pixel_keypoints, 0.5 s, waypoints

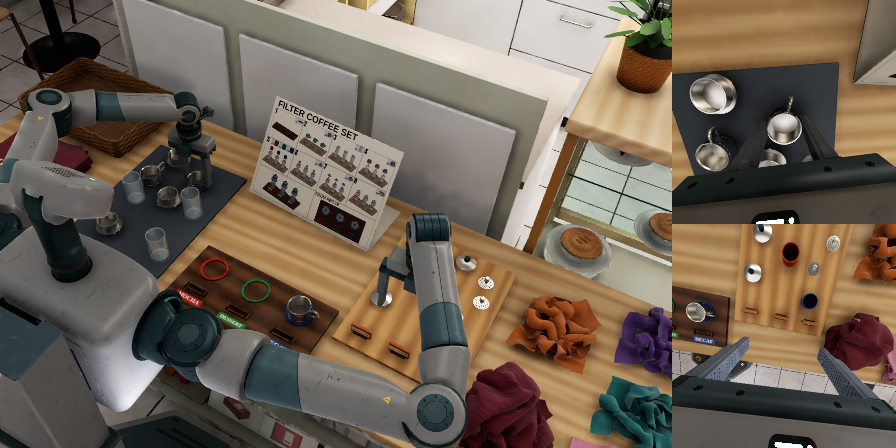R 162 190 1394, -4 68 73, 89 36 -29, 128. L -412 -135 1931, -3 68 73, 92 31 -24, 60. Base. Camera 1381, 3 -68 -73

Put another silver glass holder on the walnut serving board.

R581579500543610500606651500 L356361461370418461352402465 B500500500
